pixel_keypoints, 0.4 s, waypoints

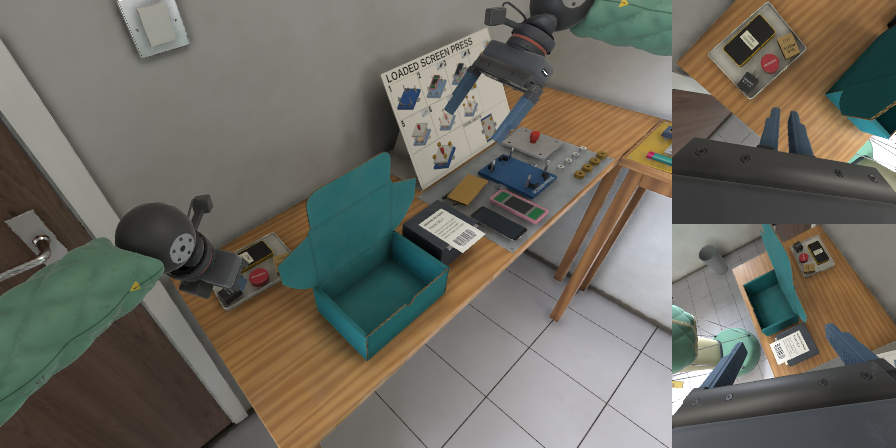R 239 -180 641, -51 79 35, -43 -59 68, 110. L -175 99 638, 21 39 90, 94 17 -29, 13. Base. Camera 639, -9 -73 -68

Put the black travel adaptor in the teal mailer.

R684245501 L355543614402589578382573596 B500500500
